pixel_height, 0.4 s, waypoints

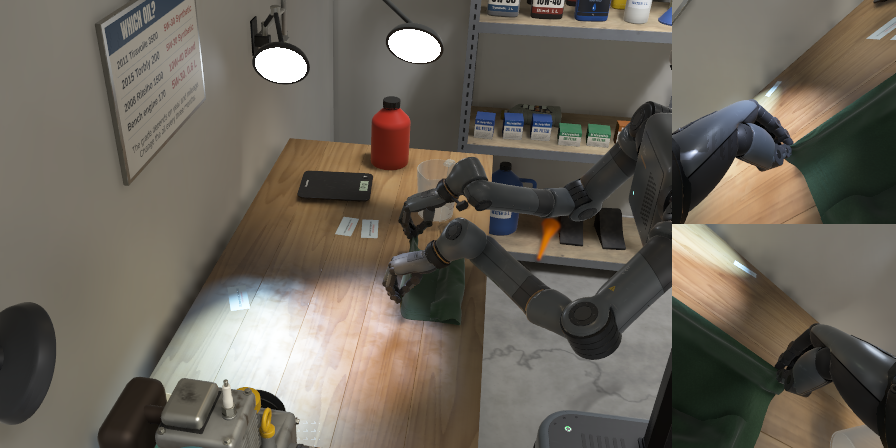R 199 1058 1637, -12 99 3, -97 -12 20, 0, tips 17 45 120, 24 57 125, 6 55 123, -13 51 121. L 146 1056 1383, -14 99 2, 97 14 -20, 0, tips 17 -46 121, 24 -57 125, 6 -55 124, -13 -50 121. Base. Camera 1126, 0 53 85, 100 1 0

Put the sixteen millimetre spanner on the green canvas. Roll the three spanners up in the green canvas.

R433228087504501521500t504526486i498479491m500492496r500501500 L423287088504500521501t505472485i498523489m500510495r500501500 B500500500
